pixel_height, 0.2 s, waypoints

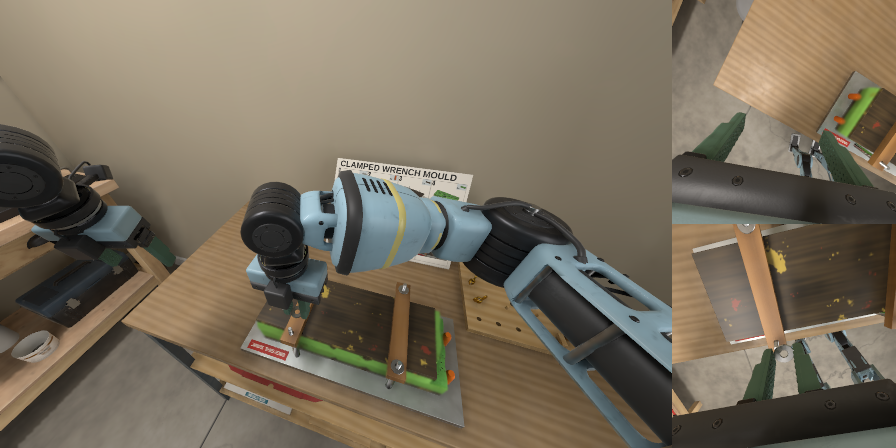R -71 379 213, 1 100 0, 96 -1 -27, 22. L -358 313 273, -1 98 21, 100 1 0, 90. Base. Head 0 40. Camera 582, 0 64 77, 100 0 0

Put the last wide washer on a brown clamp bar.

R286312201501500501478 L140258269 B500500500
